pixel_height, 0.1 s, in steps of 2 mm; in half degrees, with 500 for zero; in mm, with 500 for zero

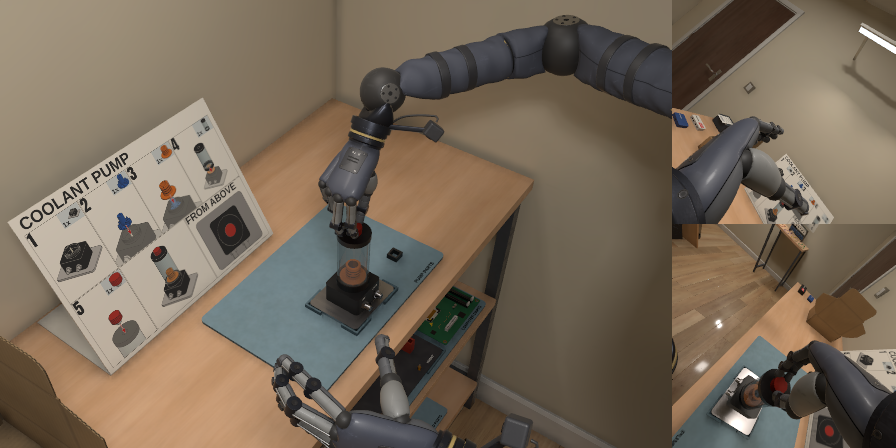R 34 820 888, 1 100 0, -54 1 -84, 17, tips 14 30 124, 24 62 125, 6 62 125, -10 41 58, -21 40 52. L 3 633 478, -40 -11 91, 89 19 42, 96, tips 15 12 123, 21 -106 124, 4 -106 125, -13 -107 122, -28 -104 102. Camera 1860, 0 68 74, 100 0 0

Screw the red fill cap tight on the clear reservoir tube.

R354223520500540501485t504527490i497485494m500487495r500501499l500501499 L335355613
